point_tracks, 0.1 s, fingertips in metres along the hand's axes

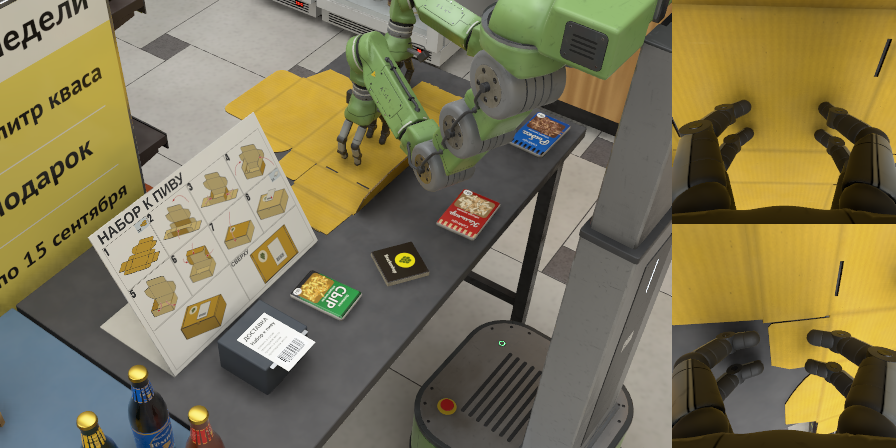R 125 -325 2171, -16 83 53, -59 35 -73, 46, tips 18 -31 131, 18 31 131, -18 31 131, -18 -31 130. L 63 -177 2012, -1 71 71, -62 55 -56, 75, tips 18 46 147, 18 -45 146, -18 -45 147, -18 47 146. Base. Camera 1298, 0 -71 -70
0: (395.6, 44.4, 2.108)
1: (393.2, 87.2, 2.195)
2: (378.3, 93.6, 2.147)
3 thumb: (0.018, -0.031, 0.131)
4 index: (0.018, 0.031, 0.131)
5 middle: (-0.018, 0.031, 0.131)
6 ring: (-0.018, -0.031, 0.130)
10: (364.7, 102.8, 1.927)
11: (350.2, 155.8, 1.986)
12: (375.4, 134.9, 2.039)
13 thumb: (0.018, 0.046, 0.147)
14 index: (0.018, -0.045, 0.146)
15 middle: (-0.018, -0.045, 0.147)
16 ring: (-0.018, 0.047, 0.146)
base: (0.000, 0.000, 0.000)

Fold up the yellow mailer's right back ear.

0: (394.7, 44.9, 2.110)
1: (392.3, 87.7, 2.198)
2: (377.5, 94.0, 2.150)
4 index: (0.018, 0.030, 0.131)
6 ring: (-0.018, -0.032, 0.131)
10: (364.7, 109.1, 1.939)
11: (350.0, 162.4, 1.995)
12: (376.2, 140.7, 2.051)
13 thumb: (0.018, 0.045, 0.147)
14 index: (0.018, -0.049, 0.148)
15 middle: (-0.018, -0.048, 0.147)
16 ring: (-0.018, 0.044, 0.148)
